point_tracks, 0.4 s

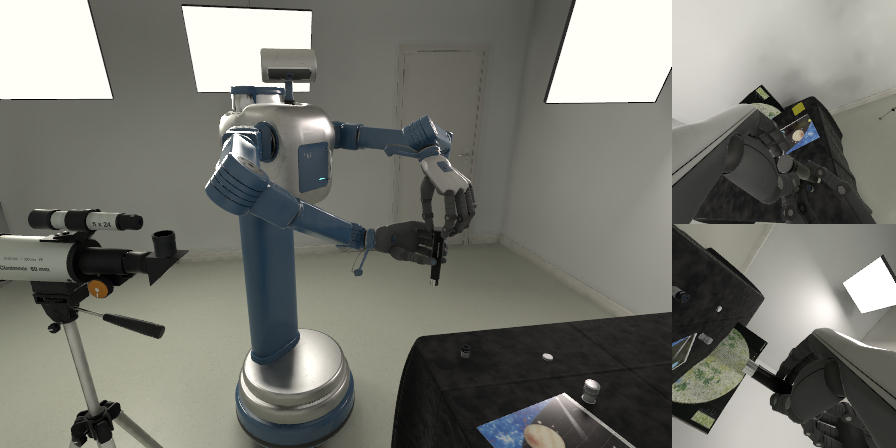R 289 100 1026, 61 26 -75, 79 -19 58, 24, tips 21 41 177, 29 85 178, 6 87 178, -18 88 173, -39 84 155. L 285 9 987, 1 95 32, -46 -28 84, 45, tips 21 -34 176, 30 -100 178, 6 -100 178, -17 -101 173, -39 -104 155. Camera 765, -1 -95 -32
0: (403.7, 244.8, 1.116)
1: (430.2, 259.4, 1.013)
2: (439.8, 255.6, 1.039)
3: (0.021, 0.041, 0.177)
4: (0.029, 0.085, 0.178)
5: (0.006, 0.087, 0.178)
6: (-0.018, 0.088, 0.173)
7: (-0.039, 0.084, 0.155)
10: (441.2, 183.8, 0.949)
11: (429.5, 222.9, 1.014)
12: (445.9, 229.7, 0.960)
13: (0.021, -0.034, 0.176)
14: (0.030, -0.100, 0.178)
15: (0.006, -0.100, 0.178)
16: (-0.017, -0.101, 0.173)
17: (-0.039, -0.104, 0.155)

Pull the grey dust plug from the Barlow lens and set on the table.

0: (403.7, 244.7, 1.116)
1: (431.9, 258.6, 1.018)
2: (438.2, 256.1, 1.034)
3: (0.020, 0.051, 0.174)
4: (0.029, 0.080, 0.176)
5: (0.006, 0.084, 0.177)
6: (-0.018, 0.086, 0.173)
10: (440.8, 183.5, 0.948)
11: (429.0, 222.6, 1.014)
12: (445.7, 229.4, 0.959)
13: (0.021, -0.033, 0.176)
14: (0.030, -0.099, 0.178)
15: (0.006, -0.101, 0.178)
16: (-0.017, -0.100, 0.173)
